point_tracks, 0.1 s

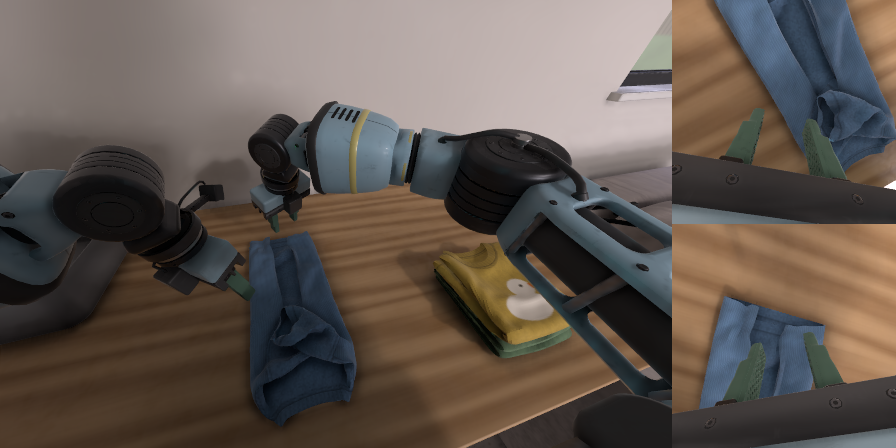R -121 -7 526, -13 58 80, 70 -52 49, 42. L -166 103 367, 19 64 75, 90 18 -38, 42. Base. Head -16 38. Camera 1166, 0 -79 -62
0: (280.2, 182.8, 0.430)
1: (272.4, 226.8, 0.511)
2: (293.8, 213.4, 0.541)
10: (182.8, 244.6, 0.278)
11: (248.1, 291.8, 0.355)
12: (220.2, 280.8, 0.379)
base: (0.000, 0.000, 0.000)
head: (-0.275, 0.668)

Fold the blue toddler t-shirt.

0: (285.3, 181.2, 0.436)
1: (276.7, 226.7, 0.513)
2: (295.5, 212.0, 0.547)
10: (190.3, 230.0, 0.302)
11: (247.5, 280.1, 0.377)
12: (223.9, 266.8, 0.404)
